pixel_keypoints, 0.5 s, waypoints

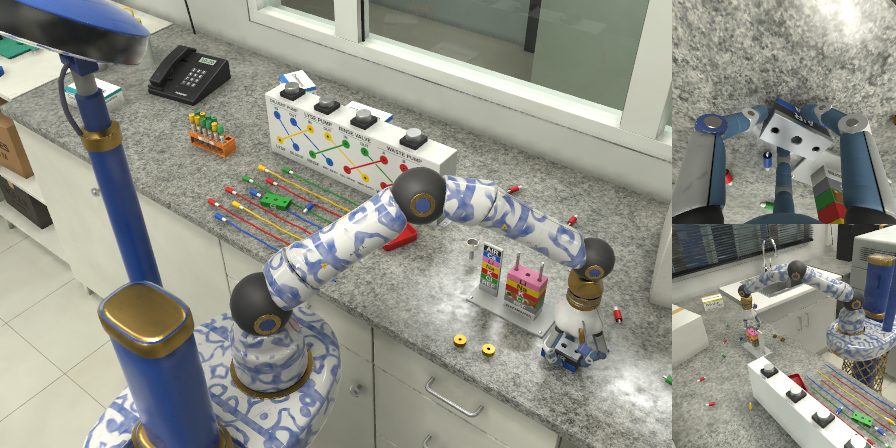R 458 253 1411, 6 77 64, -77 -38 52, 43, tips 0 -30 146, 26 15 146, -25 14 146. Base. Camera 2036, -5 -77 -64

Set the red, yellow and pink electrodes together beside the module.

R742563465753646463713618471t500491500i507505500m492505500 B500500500
